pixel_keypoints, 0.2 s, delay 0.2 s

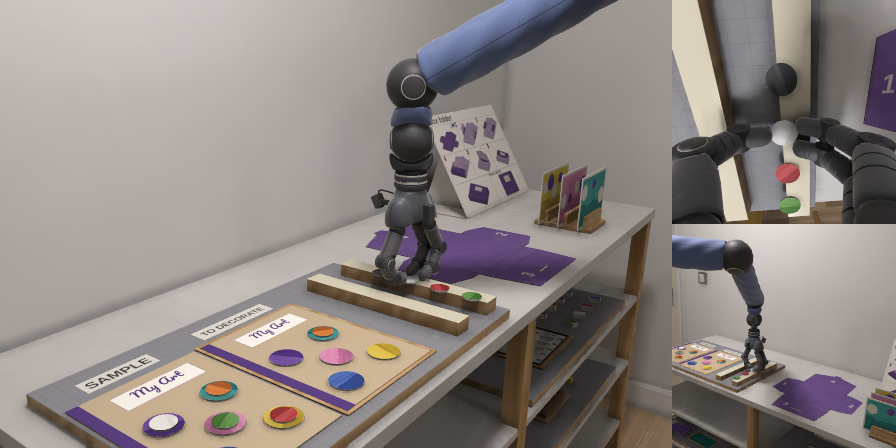R 137 104 1247, 2 96 29, 71 -22 67, 25, tips 0 -25 158, 15 22 160, -15 22 160. Base. Camera 495, 0 -96 -28

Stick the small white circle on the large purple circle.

R569481488563576492573570484t500504499i500497499m500496499 B500500500
